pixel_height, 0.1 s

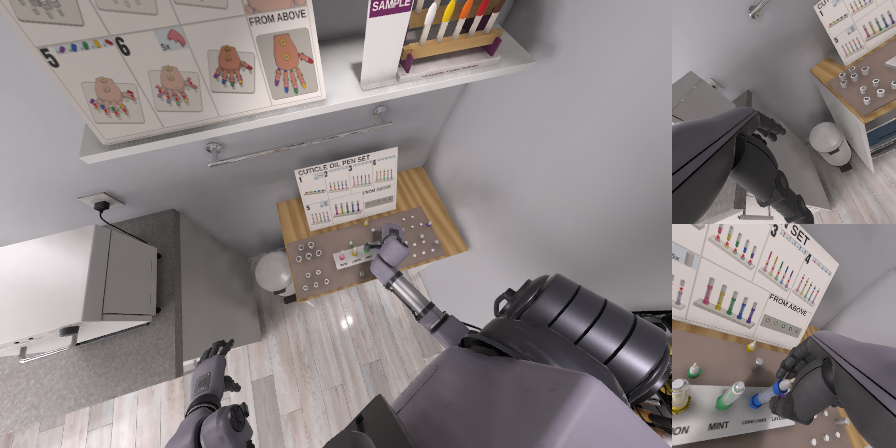R 186 839 296, 1 100 -1, 22 1 97, 24, tips 15 27 124, 22 67 125, 5 66 125, -11 40 66, -27 37 59. L -290 731 -113, 0 100 0, 41 0 -91, 96, tips 15 12 123, 26 -105 124, 5 -106 125, -16 -106 122, -40 -102 103. Base. Camera 960, 0 92 40, 100 0 0

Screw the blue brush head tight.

R382239122500438501499t500500500i500500501m500500500r500501499l500501500 L231364230500500500500t500500500 B500500500
